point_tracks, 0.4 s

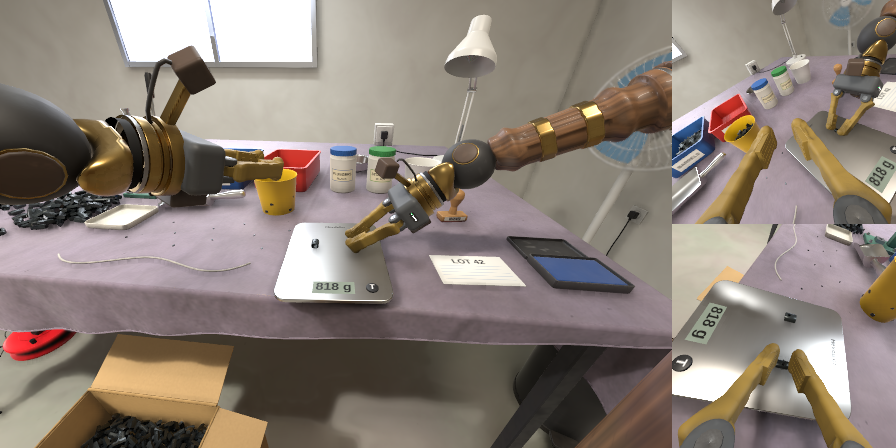R 34 26 431, -77 55 31, 2 -48 88, 14. L -99 -80 330, 50 -15 85, 83 39 -41, 21. Camera 1044, 1 -88 -48
0: (414.1, 198.4, 0.393)
1: (355.0, 243.1, 0.416)
2: (354.0, 233.0, 0.445)
10: (164.9, 156.9, 0.228)
11: (272.8, 168.3, 0.322)
12: (251.5, 159.7, 0.339)

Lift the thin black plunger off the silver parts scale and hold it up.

0: (415.2, 188.5, 0.386)
1: (355.0, 234.1, 0.410)
2: (354.1, 225.9, 0.436)
10: (168.5, 161.6, 0.232)
11: (274.1, 171.6, 0.326)
12: (253.0, 162.9, 0.343)
